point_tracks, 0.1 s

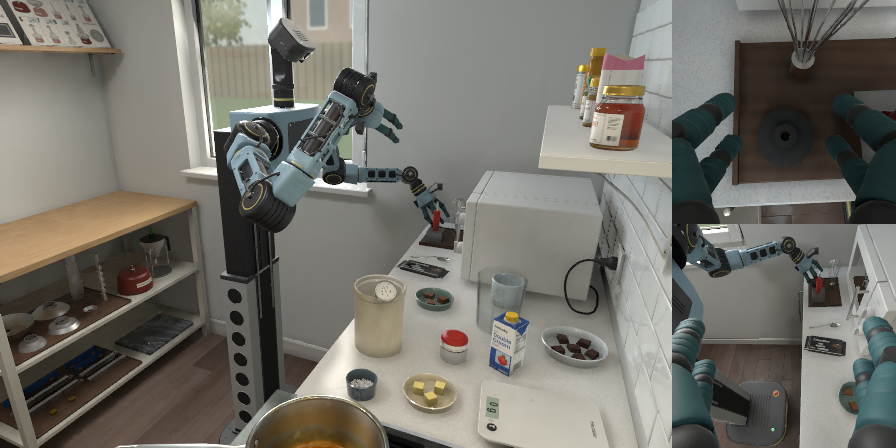R 91 -243 1148, 24 18 95, 94 21 -28, 112, tips 19 -66 131, 19 66 131, -19 66 131, -19 -66 131. L 422 -17 1821, 58 82 -3, -46 29 -84, 70, tips 19 44 131, 19 -43 131, -19 -42 131, -19 43 132. Base. Camera 650, -1 -94 -33
0: (362.3, 107.5, 1.033)
1: (346.5, 123.4, 1.166)
2: (396.2, 131.5, 1.129)
3: (0.019, -0.066, 0.131)
4: (0.019, 0.066, 0.131)
5: (-0.019, 0.066, 0.131)
6: (-0.019, -0.066, 0.131)
10: (422.3, 194.6, 1.825)
11: (436.6, 222.2, 1.784)
12: (442.5, 215.8, 1.859)
13: (0.019, 0.044, 0.131)
14: (0.019, -0.043, 0.131)
15: (-0.019, -0.042, 0.131)
16: (-0.019, 0.043, 0.132)
base: (0.000, 0.000, 0.000)

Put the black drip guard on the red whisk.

0: (362.5, 107.5, 1.033)
1: (346.7, 123.5, 1.166)
2: (396.4, 131.5, 1.129)
10: (423.8, 200.3, 1.828)
11: (438.3, 227.7, 1.790)
12: (443.6, 221.7, 1.859)
13: (0.019, 0.038, 0.131)
14: (0.019, -0.035, 0.131)
15: (-0.019, -0.034, 0.131)
16: (-0.019, 0.036, 0.132)
